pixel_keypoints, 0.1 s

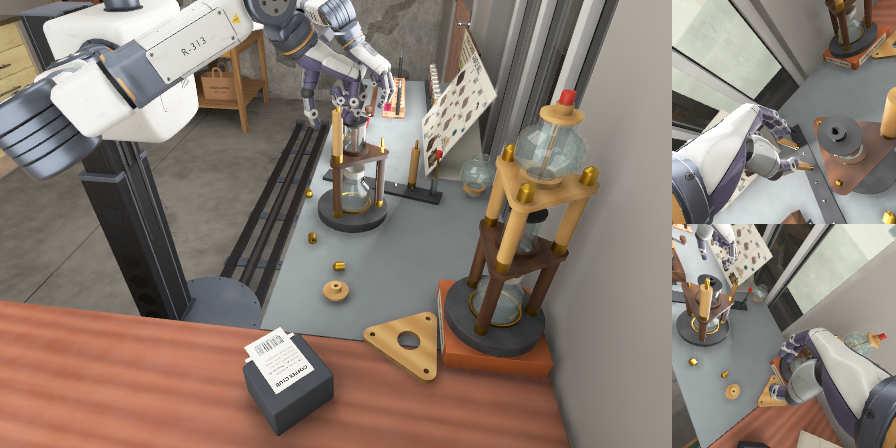R -7 -183 705, 1 79 61, 89 -28 35, 45, tips 15 17 124, 24 77 126, 7 76 126, -10 40 66, -22 39 59. L 92 -321 1071, 0 79 61, -92 -24 31, 39, tips 15 -20 125, 24 -74 125, 7 -74 125, -10 -40 66, -22 -39 60. Base. Camera 710, 0 -79 -61

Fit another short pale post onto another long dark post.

R494228500480344501510334499t500500500i500500500m500500500r500500500l500500499 L545262551533327547551331549t500500500i500500500m500500500l500500500 B500500500
